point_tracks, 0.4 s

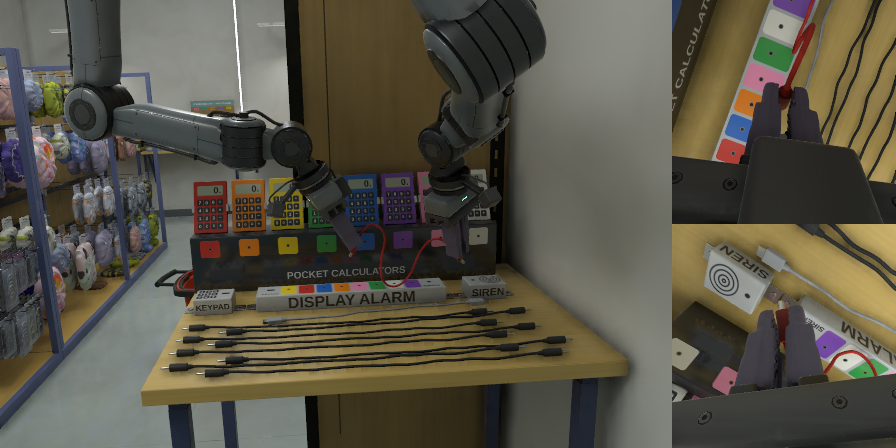R 218 42 1003, 20 85 50, -69 48 -54, 11. L 28 28 1025, 50 79 36, 27 25 -93, 10. Base. Camera 1185, -4 -98 -22
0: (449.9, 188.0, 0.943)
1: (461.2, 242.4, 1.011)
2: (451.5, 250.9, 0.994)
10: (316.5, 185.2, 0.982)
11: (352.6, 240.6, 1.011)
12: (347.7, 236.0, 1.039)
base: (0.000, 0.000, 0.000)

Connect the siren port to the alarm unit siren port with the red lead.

0: (473.8, 183.4, 0.930)
1: (473.7, 236.2, 1.008)
2: (465.2, 240.6, 1.001)
10: (346.9, 184.6, 0.987)
11: (388.0, 232.3, 1.026)
12: (383.6, 229.6, 1.044)
